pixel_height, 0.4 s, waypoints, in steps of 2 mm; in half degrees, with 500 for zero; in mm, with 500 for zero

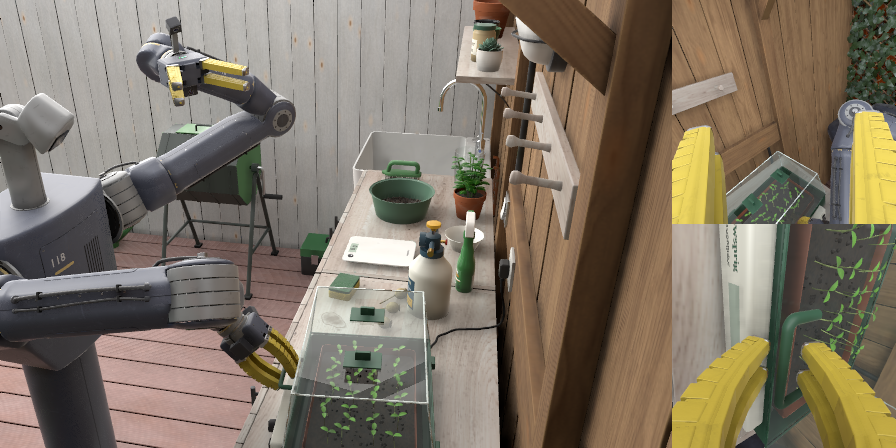R -106 875 1046, 67 74 -7, 74 -67 -8, 28. L -230 291 1173, 61 7 -79, -79 4 -61, 110. Camera 1864, 0 44 90, 100 0 0

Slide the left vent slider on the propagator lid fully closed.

R282368503500500502499 L214086786500500500501
